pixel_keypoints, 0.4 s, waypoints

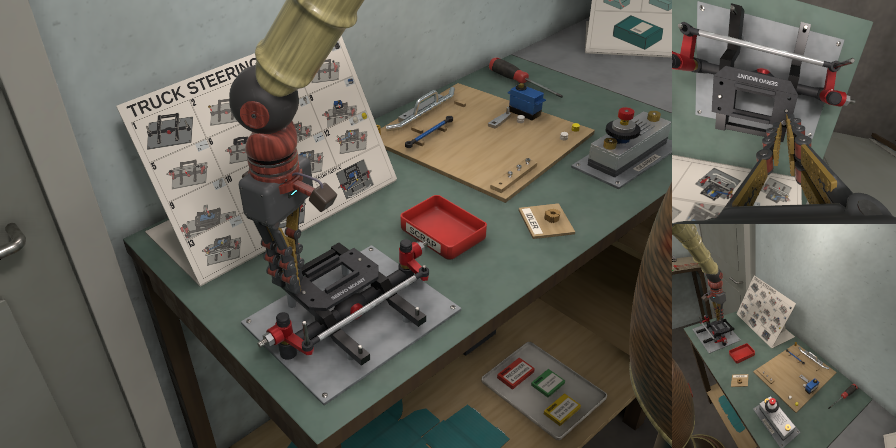R -66 71 1006, 7 79 61, -59 53 -62, 8. Base. Camera 1621, -7 -79 -61

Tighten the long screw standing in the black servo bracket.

R444471501465567497444577505 B500500500
